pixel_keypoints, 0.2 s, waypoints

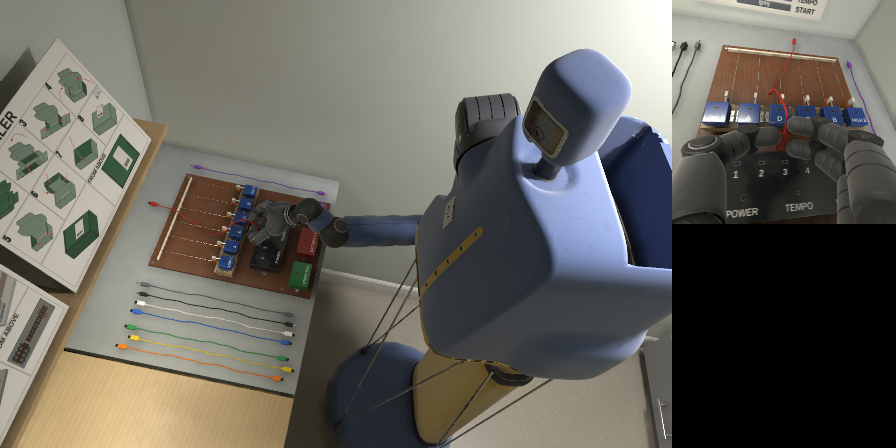R -264 3 1693, -71 15 69, 26 -85 46, 6, tips 0 -15 158, 15 13 160, -15 14 160. Base. Camera 1557, 12 -54 -83

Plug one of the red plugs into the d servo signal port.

R440491500416503501418497498t500504498i500497498m500496498 B500500500
